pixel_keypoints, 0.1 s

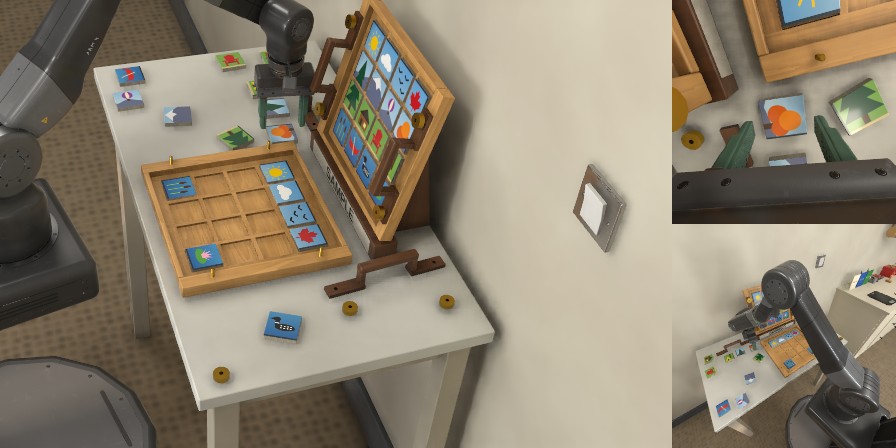R -106 -205 1940, -8 74 67, -98 8 -20, 66. Base. Camera 2019, 8 -74 -67

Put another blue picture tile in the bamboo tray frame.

R449276504466349504424354503 B500500500
